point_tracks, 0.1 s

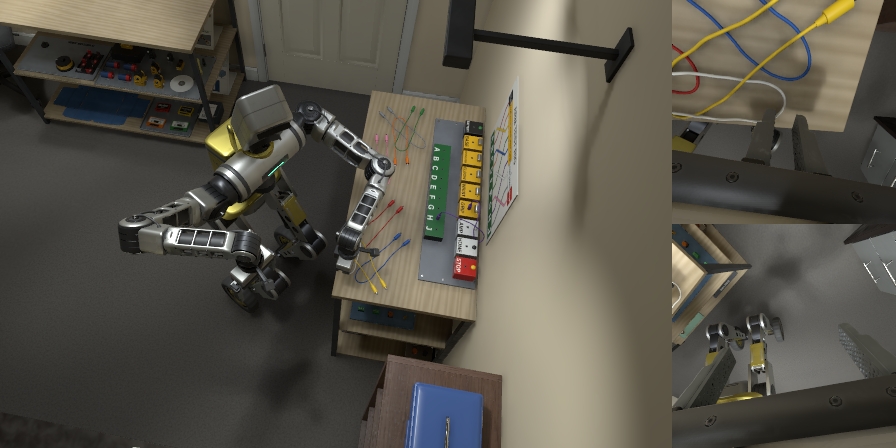R -218 156 1399, -3 49 87, -64 66 -39, 110. L 37 147 1737, -2 49 87, -32 82 -47, 20. Base. Camera 1634, 3 -49 -87
0: (250.0, 261.5, 1.295)
1: (271.6, 263.9, 1.425)
2: (238.2, 297.4, 1.374)
10: (347.4, 250.7, 1.632)
11: (344.1, 271.5, 1.727)
12: (347.7, 261.4, 1.746)
base: (0.000, 0.000, 0.000)

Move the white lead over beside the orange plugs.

0: (250.0, 261.5, 1.295)
1: (271.6, 263.8, 1.425)
2: (238.2, 297.4, 1.374)
10: (347.5, 251.1, 1.634)
11: (344.0, 271.9, 1.728)
12: (347.6, 261.9, 1.747)
